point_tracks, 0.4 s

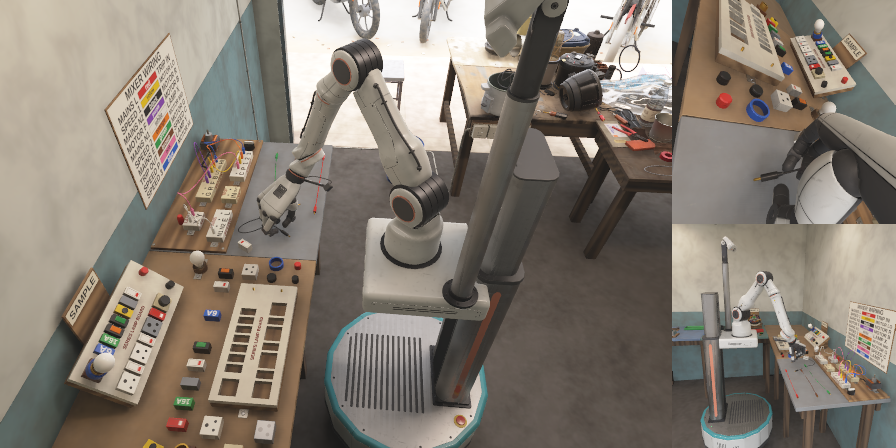R -192 18 1551, -11 63 77, -70 50 -51, 8, tips 25 45 155, 25 88 157, 9 61 105, -14 57 94, -30 56 84. Base. Camera 1132, 0 -71 -71
0: (279.2, 205.2, 1.458)
1: (281.9, 226.2, 1.558)
2: (275.6, 230.4, 1.544)
3: (0.025, 0.045, 0.155)
4: (0.025, 0.088, 0.157)
5: (0.009, 0.061, 0.105)
6: (-0.014, 0.057, 0.094)
7: (-0.030, 0.056, 0.084)
base: (0.000, 0.000, 0.000)

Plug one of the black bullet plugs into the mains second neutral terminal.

0: (269.8, 192.3, 1.473)
1: (281.0, 219.6, 1.551)
2: (274.7, 223.8, 1.536)
3: (0.025, 0.046, 0.155)
5: (0.009, 0.062, 0.106)
6: (-0.014, 0.057, 0.093)
